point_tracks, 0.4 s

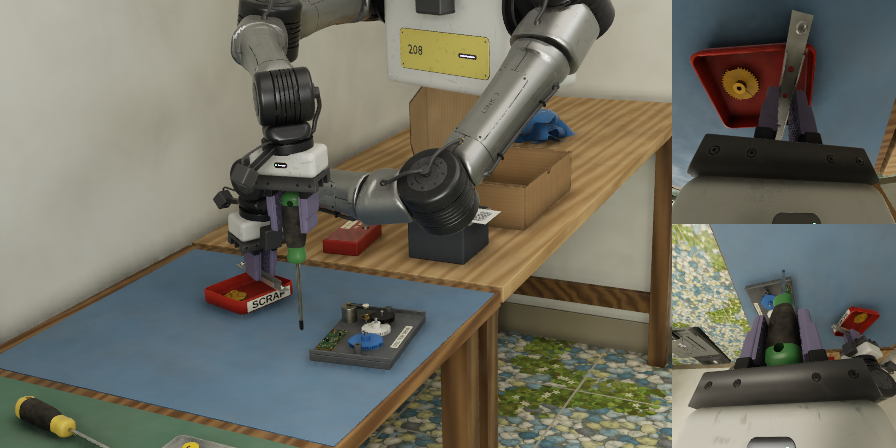R -57 -6 1532, 7 93 35, -93 -7 37, 33. L -128 75 1892, -2 90 43, 85 -21 49, 15. Base. Camera 707, -5 -95 -31
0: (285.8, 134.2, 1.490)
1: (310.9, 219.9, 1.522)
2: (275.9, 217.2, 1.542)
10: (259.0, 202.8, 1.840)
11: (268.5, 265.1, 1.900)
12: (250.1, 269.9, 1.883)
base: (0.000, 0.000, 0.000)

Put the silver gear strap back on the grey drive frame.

0: (285.7, 133.9, 1.490)
1: (299.8, 218.8, 1.528)
2: (286.5, 217.8, 1.536)
10: (270.6, 194.5, 1.804)
11: (280.4, 258.7, 1.862)
12: (263.2, 262.1, 1.851)
